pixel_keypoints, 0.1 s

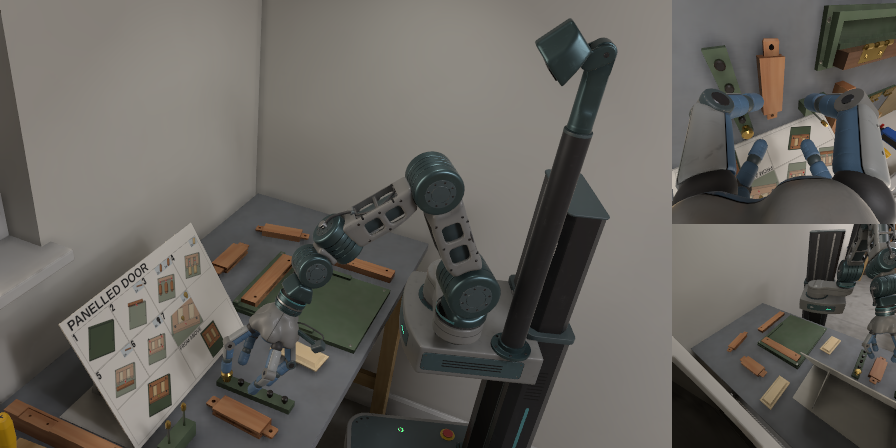R -178 304 1286, -50 85 19, -80 -37 -47, 78, tips 0 -49 157, 48 0 157, 0 48 157, -49 0 157. Base. Camera 1850, 10 -85 -51

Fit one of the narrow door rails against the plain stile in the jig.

R439651499434730502389713500t500500500i500500500m500500500r500500500 B500500500
